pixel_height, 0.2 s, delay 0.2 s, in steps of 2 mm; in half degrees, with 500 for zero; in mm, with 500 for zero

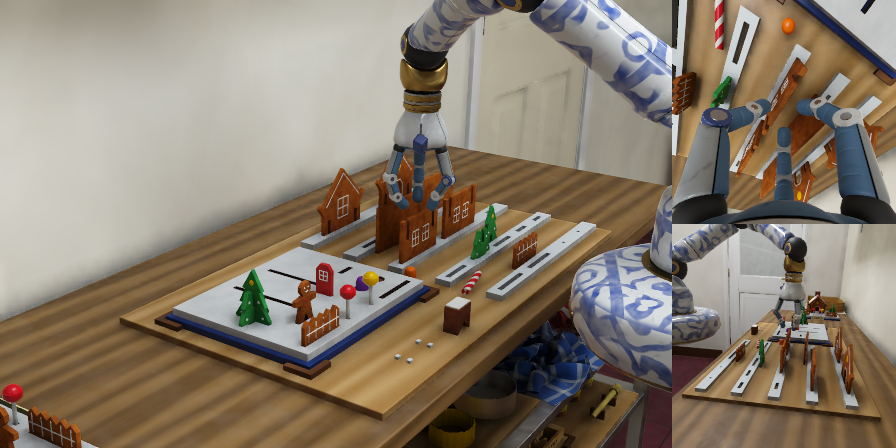R 140 499 1498, 0 100 -2, -81 1 58, 35, tips 0 -26 147, 22 13 147, -22 13 147. Camera 1397, 0 34 94, 100 -1 0

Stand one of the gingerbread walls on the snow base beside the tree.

R417200447500500500493t500505500i496498500m504497500
